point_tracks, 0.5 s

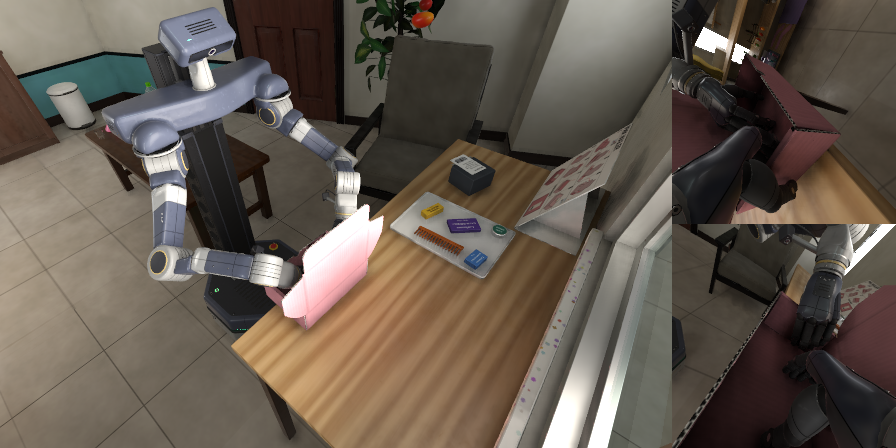R -75 191 987, 4 71 70, 76 -48 45, 85, tips 15 -4 124, 21 96 126, 5 94 124, -12 98 122, -27 96 106. L 34 110 1056, 42 77 48, 66 -62 42, 28, tips 16 -28 123, 21 -73 125, 4 -70 125, -12 -69 122, -28 -71 109. Base. Camera 1621, -2 -71 -70
0: (304.9, 263.1, 0.903)
1: (294.4, 300.0, 0.964)
2: (323.1, 279.4, 1.011)
3: (0.015, -0.004, 0.124)
4: (0.021, 0.096, 0.126)
5: (0.005, 0.094, 0.124)
6: (-0.012, 0.098, 0.122)
7: (-0.027, 0.096, 0.106)
10: (329.5, 228.9, 0.998)
11: (351.3, 253.5, 1.066)
12: (341.0, 263.9, 1.046)
13: (0.016, -0.028, 0.123)
14: (0.021, -0.073, 0.125)
15: (0.004, -0.070, 0.125)
16: (-0.012, -0.069, 0.122)
17: (-0.028, -0.071, 0.109)
base: (0.000, 0.000, 0.000)

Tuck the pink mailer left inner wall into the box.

0: (305.2, 265.5, 0.909)
1: (294.4, 301.8, 0.970)
2: (322.7, 281.5, 1.017)
3: (0.015, -0.002, 0.124)
5: (0.004, 0.096, 0.125)
7: (-0.028, 0.098, 0.106)
10: (330.4, 229.4, 0.998)
11: (350.6, 254.8, 1.065)
12: (344.1, 261.7, 1.053)
13: (0.016, -0.040, 0.120)
14: (0.021, -0.064, 0.124)
15: (0.005, -0.062, 0.123)
16: (-0.012, -0.066, 0.122)
17: (-0.028, -0.068, 0.109)
